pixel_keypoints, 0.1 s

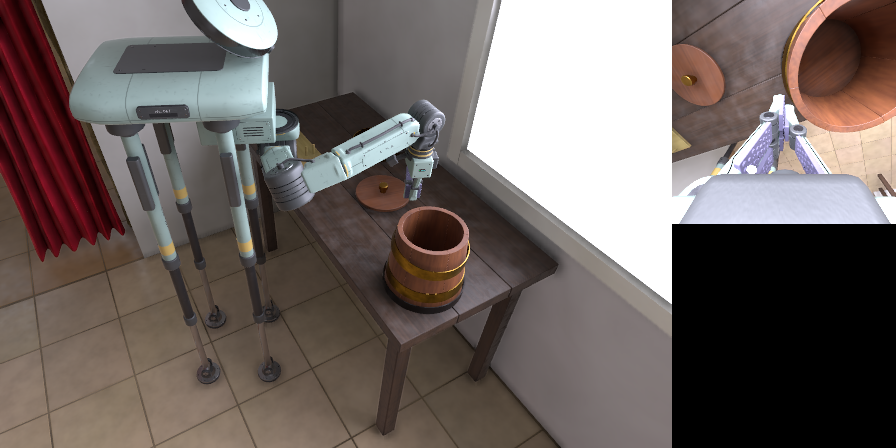R 212 -83 1312, -1 69 73, 10 72 -68, 0. Base. Camera 1103, 1 -73 -69

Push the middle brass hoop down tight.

R578401502573449501573457501
